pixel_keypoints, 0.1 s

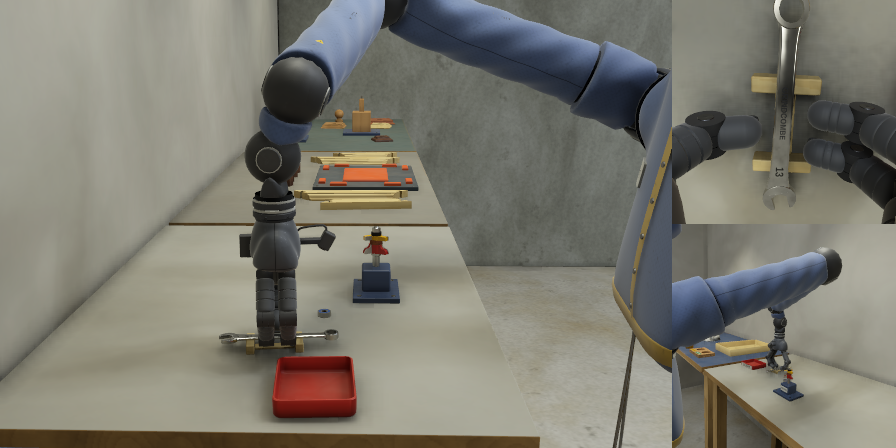R -85 162 1134, 1 97 24, 8 24 -97, 30, tips 0 -27 159, 15 25 160, -15 26 160. Base. Camera 440, -1 -97 -23

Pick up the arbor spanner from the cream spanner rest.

R439547500441657496441673504t500506500i500495500m500495500
